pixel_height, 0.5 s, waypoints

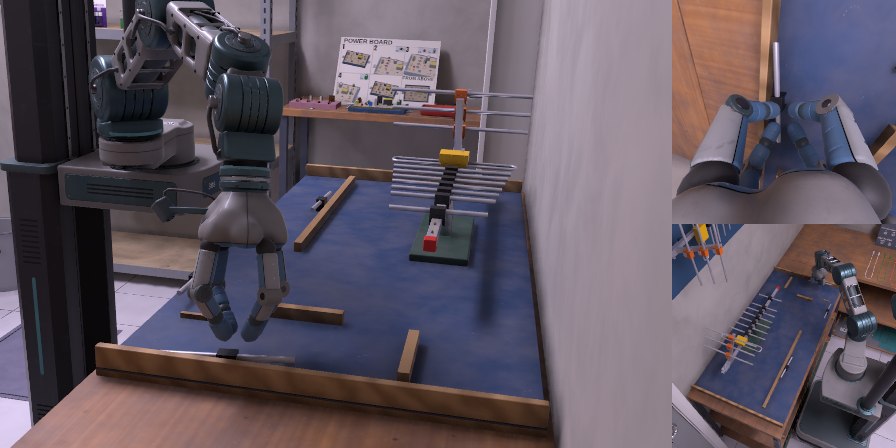R -102 382 819, -1 96 -27, 74 19 64, 21, tips 0 -21 157, 21 0 156, 0 20 156, -20 0 156. Base. Camera 445, 1 29 96, 100 -3 0

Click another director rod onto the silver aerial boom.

R248328059472500502496t500502500i497500500m500497500r503500500 B500500500
